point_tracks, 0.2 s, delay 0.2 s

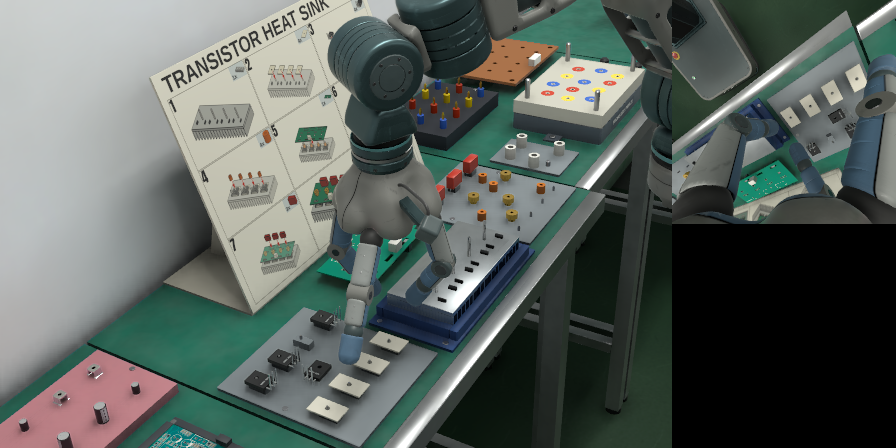R 61 67 996, 10 82 57, -92 -14 36, 28, tips 0 -23 158, 124 0 138, 0 23 157, -124 0 138. Camera 659, -6 -85 -51
0: (384.5, 191.8, 0.928)
1: (413.3, 289.5, 0.987)
2: (371.3, 282.1, 1.005)
3: (0.000, -0.023, 0.158)
4: (0.124, 0.000, 0.138)
5: (0.000, 0.023, 0.157)
6: (-0.124, 0.000, 0.138)

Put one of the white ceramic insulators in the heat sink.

0: (377.2, 219.9, 0.938)
1: (406.1, 317.0, 0.995)
2: (367.7, 305.5, 1.017)
3: (0.000, -0.023, 0.157)
5: (0.000, 0.024, 0.157)
